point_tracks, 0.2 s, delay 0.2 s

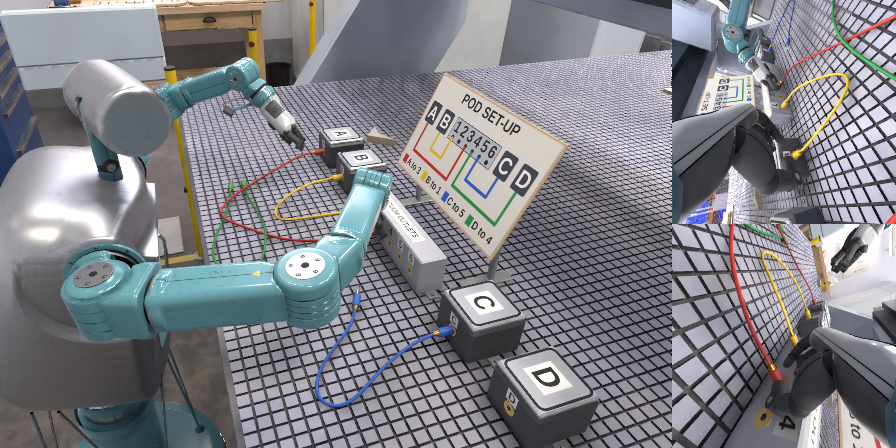R 93 13 1122, 40 65 64, -37 -53 76, 14, tips 18 26 107, 18 67 108, 7 44 67. L -106 -204 1285, 37 56 74, -62 -45 65, 14, tips 17 -27 106, 17 -68 108, 7 -43 74. Base. Camera 677, 1 -83 -56
0: (356.2, 192.3, 1.045)
1: (378.9, 232.5, 1.109)
2: (372.4, 224.5, 1.135)
3: (0.018, 0.026, 0.107)
4: (0.018, 0.067, 0.108)
5: (0.007, 0.044, 0.067)
10: (273.9, 112.1, 1.196)
11: (291.2, 143.4, 1.296)
12: (298.5, 147.8, 1.274)
13: (0.017, -0.027, 0.106)
14: (0.017, -0.068, 0.108)
15: (0.007, -0.043, 0.074)
base: (0.000, 0.000, 0.000)

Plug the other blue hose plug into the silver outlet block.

0: (349.1, 182.1, 0.988)
1: (373.4, 221.9, 1.060)
2: (364.5, 214.5, 1.084)
3: (0.018, 0.026, 0.106)
4: (0.017, 0.068, 0.108)
5: (0.006, 0.044, 0.073)
10: (273.9, 112.1, 1.196)
11: (291.2, 143.3, 1.296)
12: (298.5, 147.8, 1.274)
13: (0.017, -0.026, 0.106)
14: (0.017, -0.068, 0.107)
